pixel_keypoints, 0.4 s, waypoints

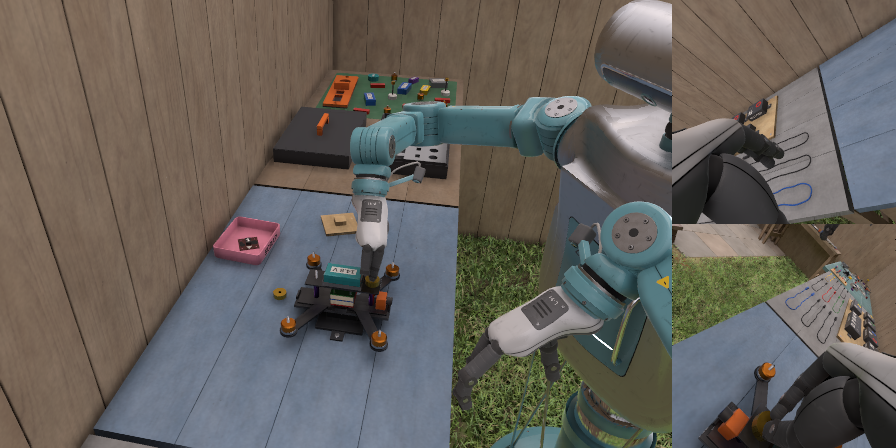R 66 85 1003, -1 82 57, -12 57 -81, 0, tips 15 38 124, 16 56 125, 6 44 75. L 202 185 657, -1 83 55, 97 -13 22, 96, tips 15 12 123, 21 -106 124, 4 -106 125. Base. Camera 744, 1 -83 -55

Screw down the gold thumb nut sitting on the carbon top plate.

R541487502533567499540574503t500500500i500500500m500500500 L691619500
